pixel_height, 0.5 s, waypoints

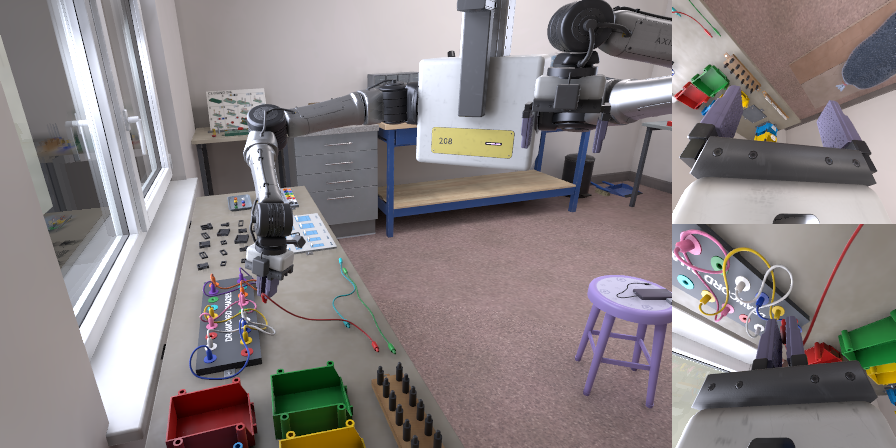R -178 500 851, -17 99 -2, 90 15 -41, 10. L 367 152 706, 0 100 0, 87 0 -49, 94. Base. Camera 634, -1 37 93, 100 4 0

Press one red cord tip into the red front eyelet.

R254315100459518507490 L560140482 B500500500
